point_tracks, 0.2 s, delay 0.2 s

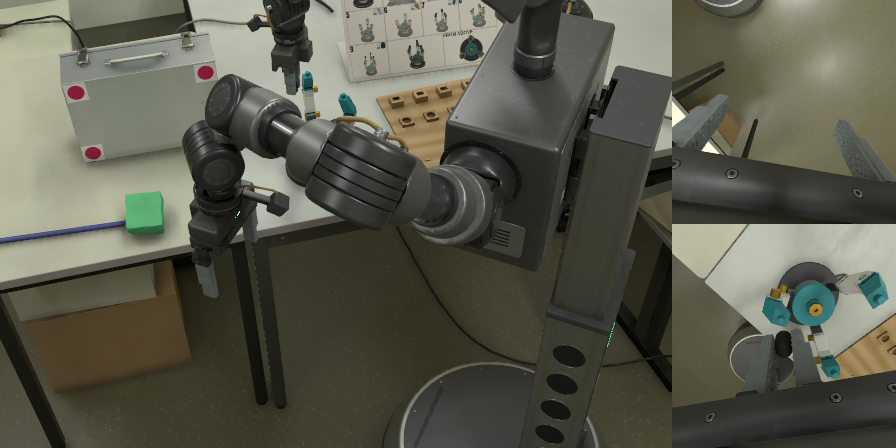R -92 -299 1998, 3 70 71, 27 -69 67, 17. L -156 54 1370, 3 70 71, -42 66 -63, 110. Base. Camera 1494, -3 -70 -71
0: (288.3, 37.8, 1.912)
1: (289.6, 89.7, 1.986)
2: (294.8, 79.5, 2.010)
10: (220.2, 201.7, 1.285)
11: (207.7, 290.5, 1.330)
12: (250.9, 230.6, 1.411)
base: (0.000, 0.000, 0.000)

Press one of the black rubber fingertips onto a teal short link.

0: (285.3, 42.8, 1.920)
1: (287.5, 92.0, 1.999)
2: (290.3, 86.4, 2.013)
10: (220.9, 200.9, 1.285)
11: (208.4, 289.7, 1.330)
12: (251.6, 229.9, 1.411)
